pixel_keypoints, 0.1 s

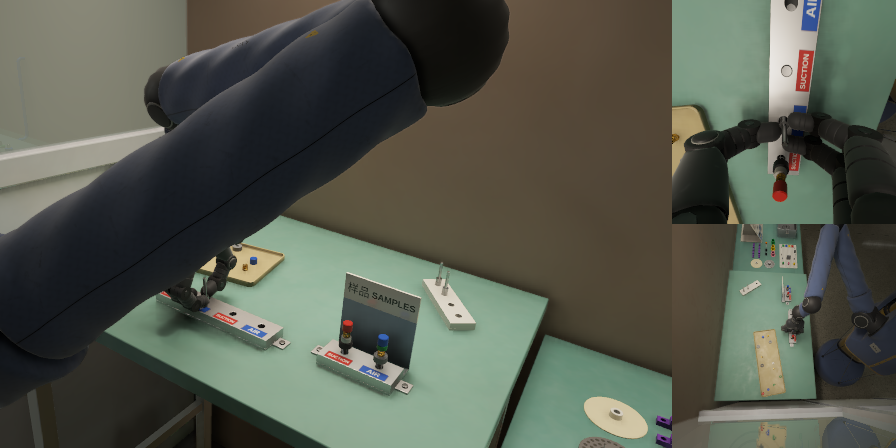R -230 129 910, -9 92 38, -50 29 -82, 3, tips 0 -15 159, 15 13 160, -15 8 159. Base. Camera 501, 9 -92 -37

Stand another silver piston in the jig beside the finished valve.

R365502494372594497359604491t500495500i500504500m500505500 B500500500
